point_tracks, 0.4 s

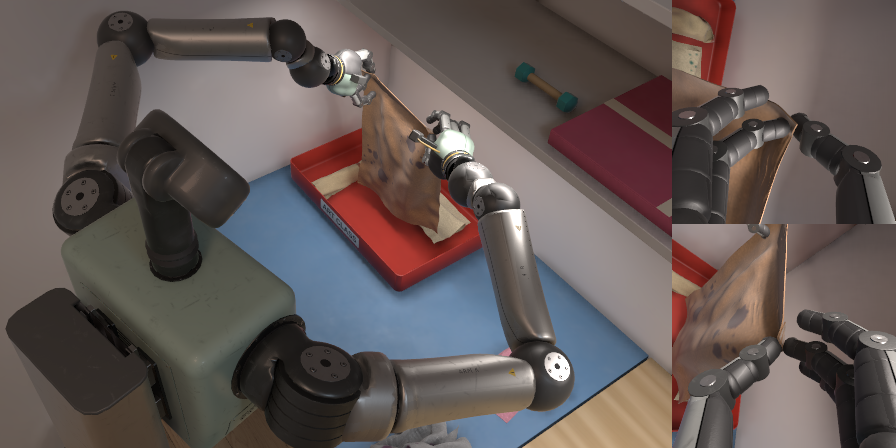R 195 -175 1509, -14 -47 87, 48 -80 -35, 0, tips 0 -11 146, 23 19 146, 0 6 145, -23 20 146. L 66 -314 1636, 49 -9 86, 33 -90 -29, 0, tips 0 12 145, 23 -21 147, 0 -3 139, -23 -32 147. Base. Camera 1349, 1 -69 -73
0: (451.6, 157.7, 1.404)
1: (432.1, 138.0, 1.513)
2: (437.5, 129.3, 1.505)
3: (0.000, -0.011, 0.146)
4: (0.023, 0.019, 0.146)
5: (0.000, 0.006, 0.145)
6: (-0.023, 0.020, 0.146)
10: (338.5, 70.5, 1.532)
11: (367.9, 70.3, 1.633)
12: (364.7, 79.3, 1.638)
13: (0.000, 0.012, 0.145)
14: (0.023, -0.021, 0.147)
15: (0.000, -0.003, 0.139)
16: (-0.023, -0.032, 0.147)
base: (0.000, 0.000, 0.000)

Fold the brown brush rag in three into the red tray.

0: (455.3, 159.5, 1.440)
1: (435.7, 140.9, 1.549)
2: (441.2, 132.5, 1.542)
3: (0.000, -0.008, 0.144)
5: (0.000, -0.001, 0.142)
10: (346.1, 70.9, 1.565)
11: (372.4, 73.9, 1.669)
12: (369.0, 82.7, 1.674)
13: (0.000, 0.008, 0.144)
15: (0.000, 0.004, 0.135)
16: (-0.023, -0.033, 0.147)
